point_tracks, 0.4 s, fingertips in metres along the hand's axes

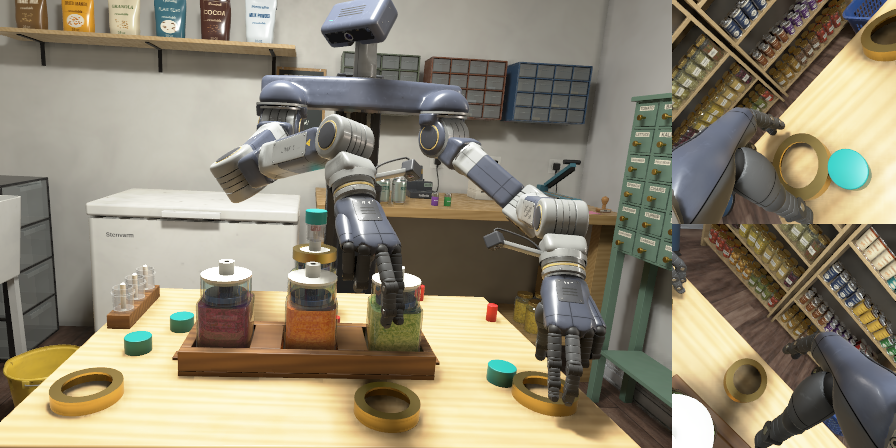R 52 102 620, -5 98 20, 31 20 -93, 96, tips 15 -12 123, 24 104 125, 6 106 125, -10 40 66, -22 39 59. L 311 215 663, -5 98 20, 20 -18 96, 96, tips 15 12 123, 24 -106 124, 6 -106 125, -10 -40 66, -21 -40 59. Base. Camera 1187, 5 -98 -19
0: (379.3, 211.3, 0.596)
1: (358.0, 284.2, 0.674)
2: (391.3, 314.9, 0.566)
3 thumb: (0.015, -0.012, 0.123)
4 index: (0.024, 0.104, 0.125)
5 middle: (0.006, 0.106, 0.125)
6 ring: (-0.010, 0.040, 0.066)
7 little: (-0.022, 0.039, 0.059)
10: (561.1, 292.5, 0.640)
11: (539.8, 352.7, 0.719)
12: (560.1, 392.5, 0.607)
13 thumb: (0.015, 0.012, 0.123)
14 index: (0.024, -0.106, 0.124)
15 middle: (0.006, -0.106, 0.125)
16 ring: (-0.010, -0.040, 0.066)
17 little: (-0.021, -0.040, 0.059)
base: (0.000, 0.000, 0.000)

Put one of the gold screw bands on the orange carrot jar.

0: (395.1, 276.9, 0.585)
1: (371.7, 344.0, 0.661)
2: (408.4, 386.4, 0.553)
4 index: (0.024, 0.106, 0.124)
5 middle: (0.006, 0.106, 0.126)
7 little: (-0.021, 0.039, 0.059)
10: (561.4, 292.7, 0.640)
11: (539.9, 352.9, 0.719)
12: (560.3, 392.7, 0.607)
14 index: (0.024, -0.105, 0.124)
